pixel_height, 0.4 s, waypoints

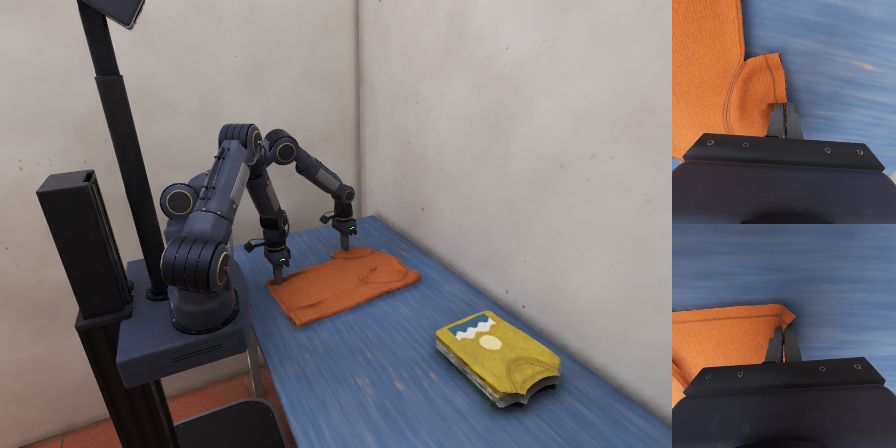R -223 716 1123, -3 100 -3, -49 1 87, 3. L 7 716 1341, 0 100 -1, -49 1 87, 2. Base. Camera 731, -2 42 91, 100 4 0

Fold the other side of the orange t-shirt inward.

R277278022504500503503 L344243032504501501498 B500500500
